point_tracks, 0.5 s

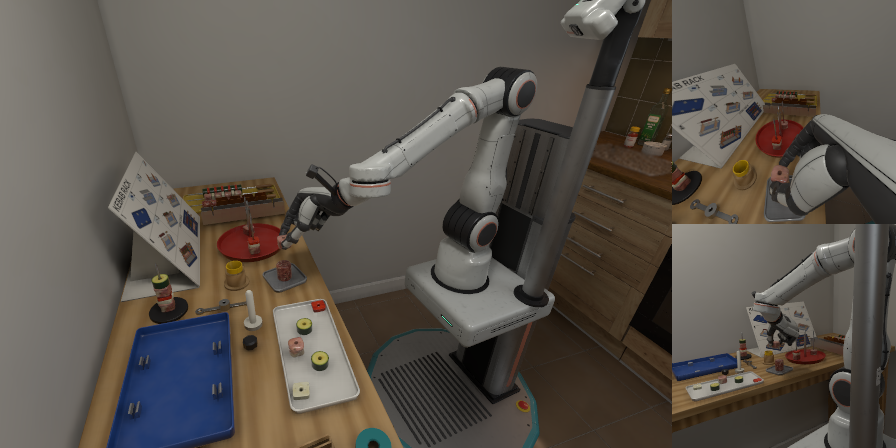R -130 34 943, -59 78 24, -27 -46 85, 14, tips 21 42 176, 22 90 178, 9 64 89, -15 61 79, -31 59 72. Base. Camera 1481, 0 -87 -48
0: (311.3, 199.3, 0.915)
1: (285.7, 239.4, 0.929)
2: (283.8, 233.0, 0.958)
3: (0.021, 0.042, 0.176)
4: (0.022, 0.090, 0.178)
5: (0.009, 0.064, 0.089)
6: (-0.015, 0.061, 0.079)
7: (-0.031, 0.059, 0.072)
base: (0.000, 0.000, 0.000)

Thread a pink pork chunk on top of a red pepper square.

0: (293.9, 172.3, 0.985)
1: (269.8, 208.5, 1.006)
2: (269.1, 205.4, 1.023)
3: (0.021, 0.052, 0.174)
4: (0.023, 0.080, 0.175)
6: (-0.015, 0.062, 0.079)
